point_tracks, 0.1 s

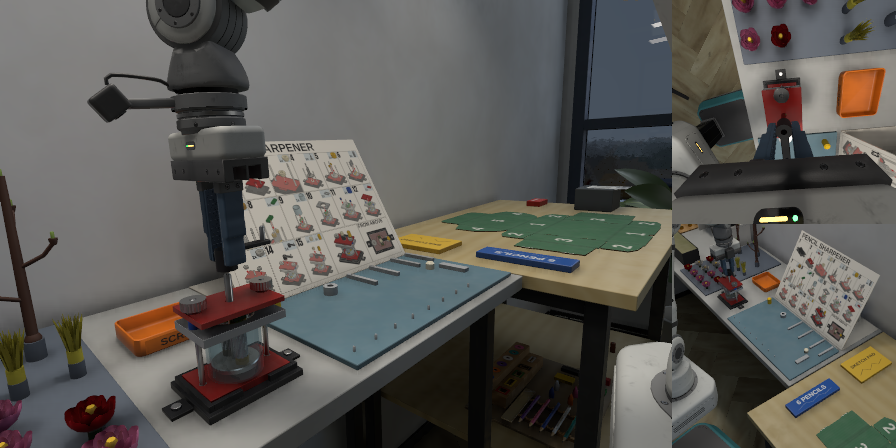R -112 27 406, 6 98 20, -70 -10 71, 21. Camera 245, -5 -98 -19
0: (211.9, 129.6, 0.382)
1: (235.8, 252.5, 0.391)
2: (216.0, 246.5, 0.421)

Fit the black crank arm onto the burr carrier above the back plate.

0: (213.1, 137.9, 0.384)
1: (231.6, 258.3, 0.401)
2: (221.9, 255.1, 0.415)
